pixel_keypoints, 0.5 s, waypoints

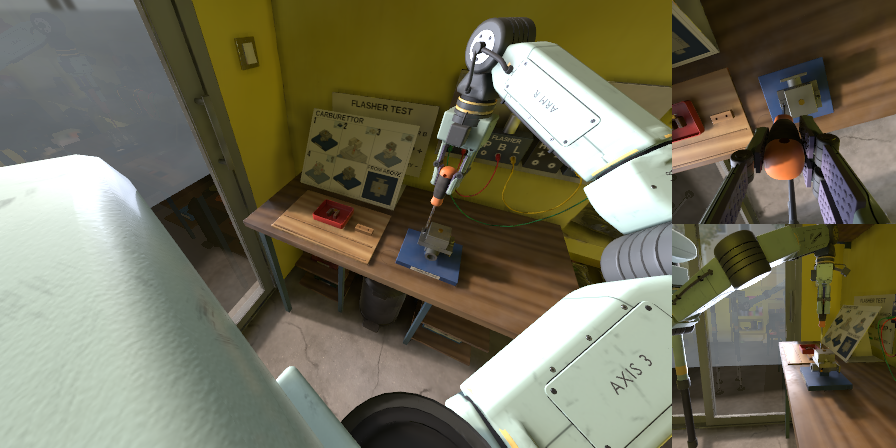R 256 -103 523, 0 72 70, 72 48 -50, 31. Base. Camera 1352, 0 -72 -69

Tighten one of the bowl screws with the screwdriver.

R627355500600436464613429538 B500500500
